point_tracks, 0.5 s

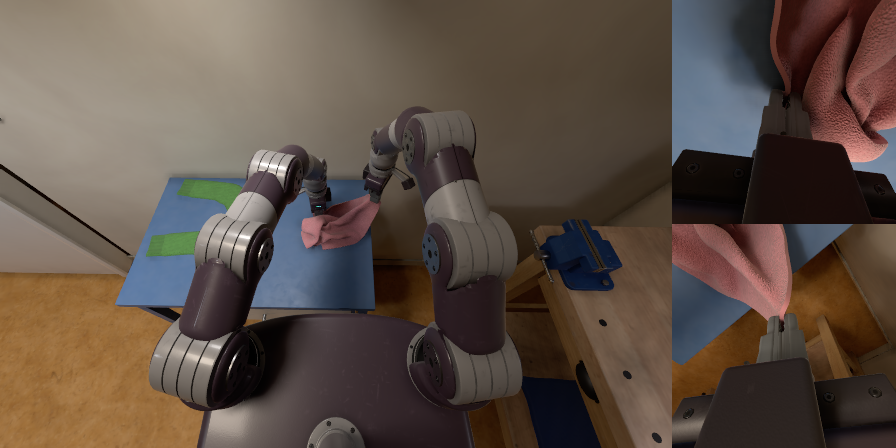R 123 -82 869, 0 53 85, 50 -73 46, 3. L -61 -39 974, 1 52 86, 17 84 -51, 5. Base. Head 0 58. Camera 1638, 0 -53 -85
0: (379.9, 169.7, 0.767)
1: (372.9, 199.1, 0.864)
2: (376.2, 193.9, 0.874)
10: (315.1, 190.5, 0.871)
11: (317.9, 214.7, 0.968)
12: (316.9, 208.8, 0.980)
base: (0.000, 0.000, 0.000)
head: (0.000, 1.012)

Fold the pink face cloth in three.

0: (380.0, 169.7, 0.767)
1: (372.8, 199.4, 0.863)
2: (376.4, 193.7, 0.874)
10: (315.2, 188.0, 0.855)
11: (318.0, 213.2, 0.950)
12: (317.0, 207.0, 0.964)
